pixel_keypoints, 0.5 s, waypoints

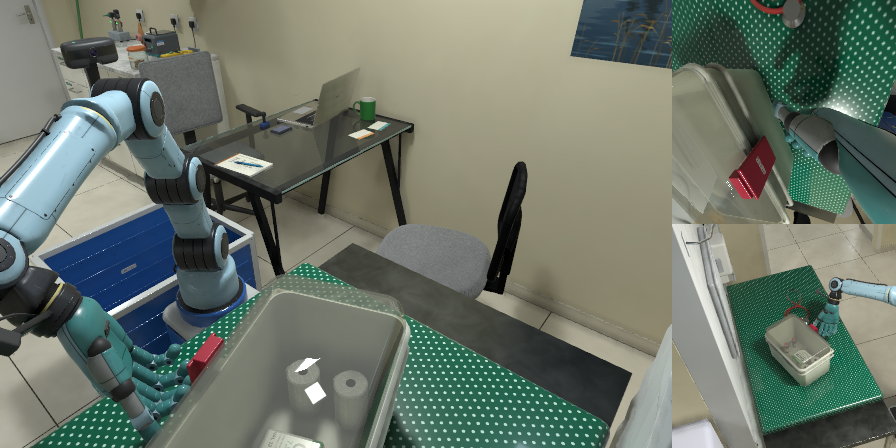R -178 176 588, 97 3 25, -13 91 40, 0, tips 77 114 95, 27 96 125, 6 100 132, -16 93 126, -38 81 108. Camera 1553, -2 -84 -54

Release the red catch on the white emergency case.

R290719505390704503390722503t500500499i500500500m500500500r500501501l500500500
